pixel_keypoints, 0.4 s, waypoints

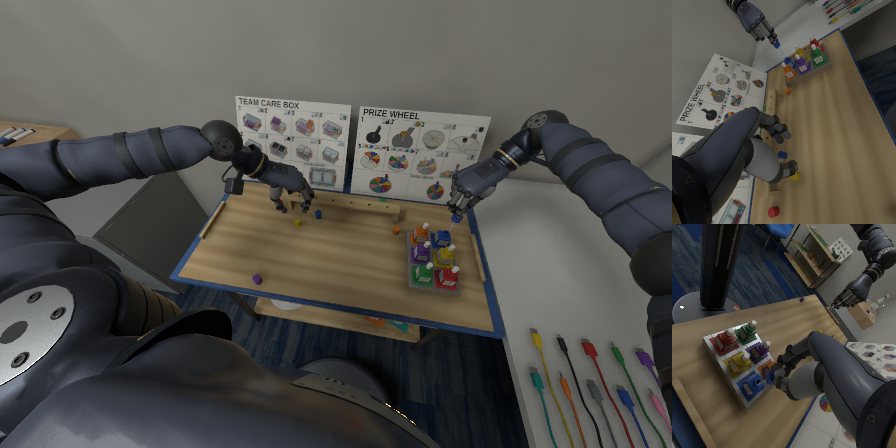R 322 -34 578, 0 61 79, -95 24 -18, 3, tips 15 36 124, 24 55 126, 6 53 125, -10 43 56, -22 42 51. L -109 -42 579, 0 60 80, -98 17 -13, 34, tips 14 -22 125, 24 -72 126, 6 -72 125, -10 -40 66, -22 -39 60. Base. Head 23 53. Camera 625, 0 -61 -79

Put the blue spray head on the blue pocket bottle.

R649425511625479506620481507t503514495i498490496m500498499r500500500l500500500 L449419500446477499470472501t500499500m500501500r500500500l501500500 B500500500
